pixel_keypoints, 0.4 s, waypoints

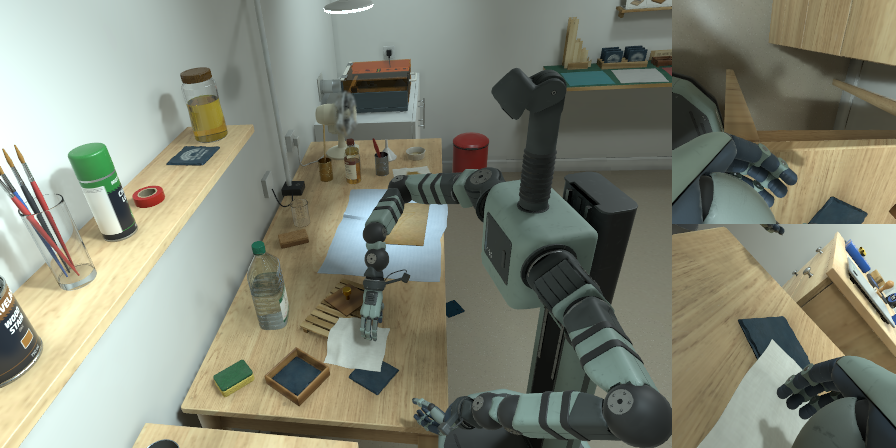R 117 301 1417, 12 84 53, -34 54 -78, 59, tips 13 4 105, 17 75 105, 4 76 105, -11 76 102. L 189 426 1130, -73 -20 66, -19 -86 -47, 34, tips 13 -16 105, 18 -62 105, 3 -62 106, -11 -63 102. Base. Camera 1858, -10 -83 -54

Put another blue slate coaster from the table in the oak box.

R535608503541643500536667504t500501500i500499500m500500500r500500500 L646823500596770492598795498t500502500i500498500m500498500r500498500 B500500500
